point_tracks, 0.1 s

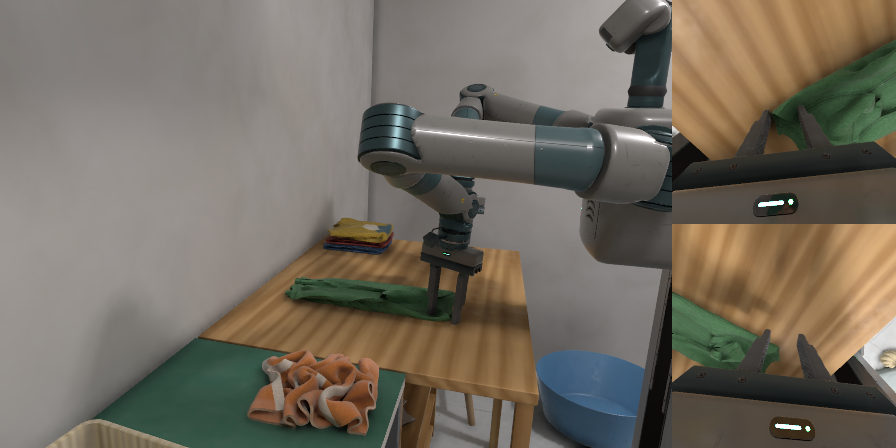R 310 83 1354, -9 98 16, 99 8 10, 50. L 248 206 1163, -6 96 29, -77 -23 60, 50. Base. Camera 1254, 1 -97 -24
0: (456.3, 209.6, 1.335)
1: (437.9, 252.9, 1.350)
2: (463.1, 254.7, 1.357)
10: (449.3, 263.9, 1.129)
11: (429.4, 307.6, 1.185)
12: (456.8, 317.7, 1.142)
base: (0.000, 0.000, 0.000)

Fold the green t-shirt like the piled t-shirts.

0: (456.4, 209.6, 1.335)
1: (437.9, 252.9, 1.350)
2: (463.1, 254.7, 1.357)
10: (448.9, 265.0, 1.130)
11: (429.0, 308.6, 1.185)
12: (456.5, 318.8, 1.143)
